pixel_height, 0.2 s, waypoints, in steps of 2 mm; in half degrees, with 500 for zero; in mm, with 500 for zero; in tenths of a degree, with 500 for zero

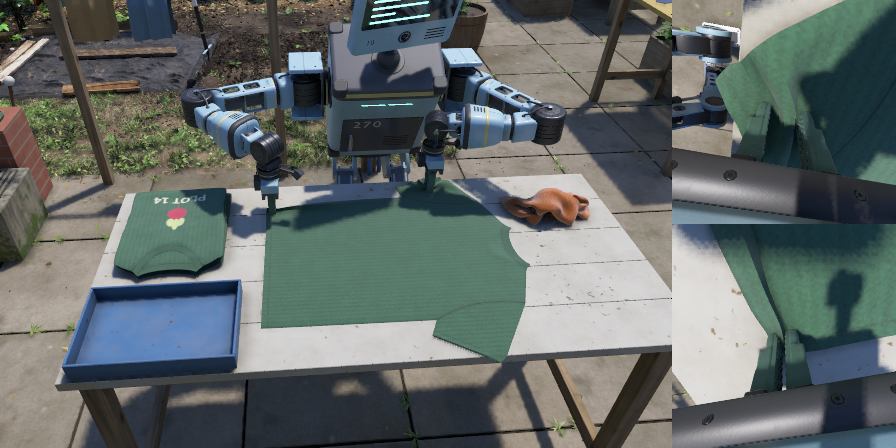R -188 984 1299, 0 100 0, 8 0 -100, 6. L 292 984 1422, 0 100 -1, 7 -1 -100, 28. Base. Camera 1798, 0 63 78, 100 0 0

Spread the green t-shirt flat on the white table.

R271208407500500500501 L428185407500500500488 B500500500
